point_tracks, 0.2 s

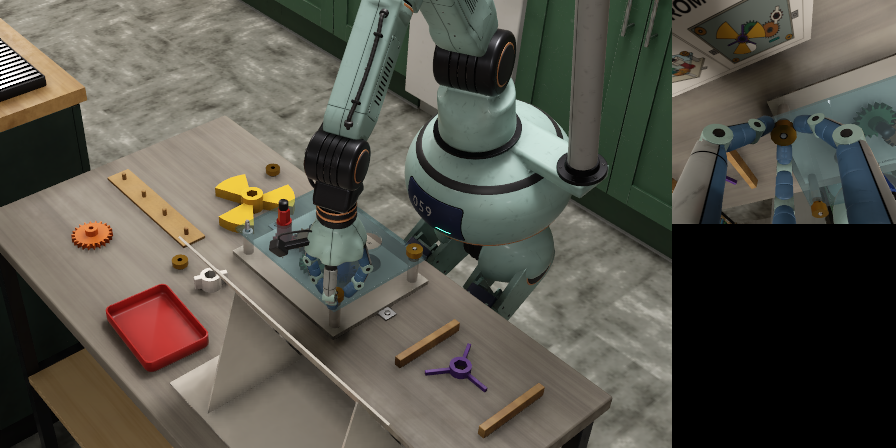R -1 106 1543, -1 78 63, 18 -62 77, 25, tips 0 -20 146, 18 10 146, -18 11 147. Base. Camera 1115, 2 -78 -63
0: (335.2, 231.5, 1.467)
1: (331.4, 301.1, 1.525)
2: (336.7, 281.7, 1.560)
3: (0.000, -0.020, 0.146)
4: (0.018, 0.010, 0.146)
5: (-0.018, 0.011, 0.147)
base: (0.000, 0.000, 0.000)

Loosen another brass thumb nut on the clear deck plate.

0: (335.4, 231.5, 1.467)
1: (334.5, 297.4, 1.532)
2: (334.1, 285.4, 1.553)
3: (0.000, -0.009, 0.142)
4: (0.004, 0.003, 0.139)
5: (-0.004, 0.001, 0.140)
